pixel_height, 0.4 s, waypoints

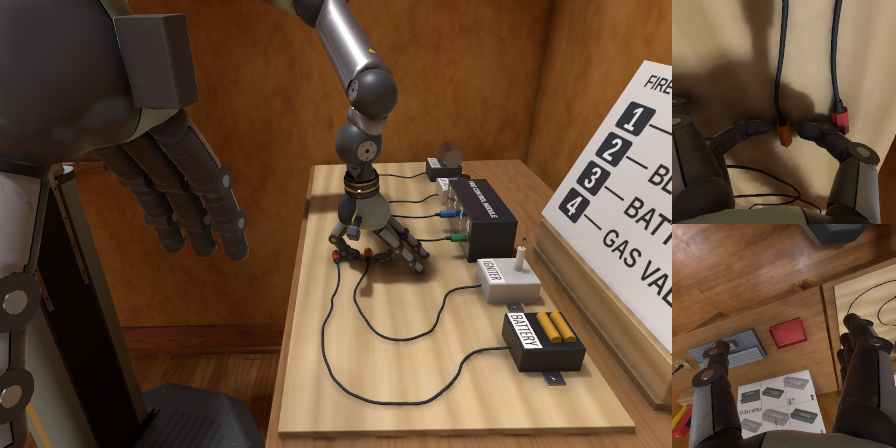R -110 137 187, 0 100 0, 27 0 96, 126, tips 0 -75 145, 23 74 147, 0 74 147, -23 74 147. L 43 452 730, 6 99 9, -95 3 32, 26, tips 0 23 128, 23 -102 130, 0 -21 130, -23 -102 129. Base. Camera 452, -2 46 89, 100 3 0

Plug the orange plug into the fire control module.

R127302315500500500500 L367260000500500500495t500496501i500500500m500504501r500500500 B500500500
